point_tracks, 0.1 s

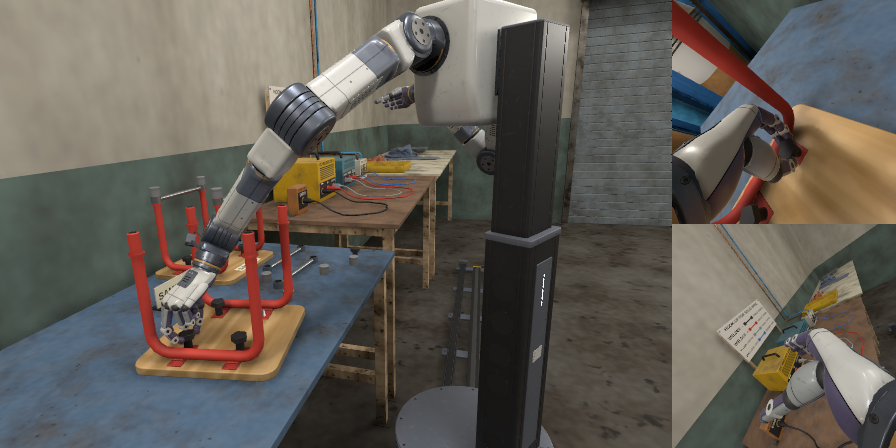R 173 -472 1562, -89 19 41, 33 -35 88, 96, tips 15 -12 123, 21 106 124, 4 106 125, -13 107 122, -28 104 102. L -315 229 863, 5 97 25, 64 -22 73, 25, tips 15 -25 124, 24 -65 126, 6 -66 125, -10 -40 59, -21 -40 53. Base. Camera 1201, -4 -97 -25
0: (410.7, 89.0, 1.512)
1: (376.6, 100.6, 1.511)
2: (383.7, 97.8, 1.613)
3: (0.015, -0.012, 0.123)
4: (0.021, 0.106, 0.124)
5: (0.004, 0.106, 0.125)
6: (-0.013, 0.107, 0.122)
7: (-0.028, 0.104, 0.102)
10: (177.4, 278.6, 0.833)
11: (195.0, 327.5, 0.879)
12: (175.6, 336.4, 0.846)
13: (0.015, -0.025, 0.124)
14: (0.024, -0.065, 0.126)
15: (0.006, -0.066, 0.125)
16: (-0.010, -0.040, 0.059)
17: (-0.021, -0.040, 0.053)
base: (0.000, 0.000, 0.000)

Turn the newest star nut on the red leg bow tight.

0: (410.7, 89.0, 1.512)
1: (376.6, 100.5, 1.511)
2: (383.8, 97.8, 1.612)
10: (177.9, 278.4, 0.834)
11: (193.2, 329.7, 0.870)
12: (178.3, 333.6, 0.857)
13: (0.016, -0.042, 0.120)
14: (0.022, -0.055, 0.122)
15: (0.006, -0.058, 0.123)
16: (-0.010, -0.041, 0.058)
17: (-0.021, -0.041, 0.053)
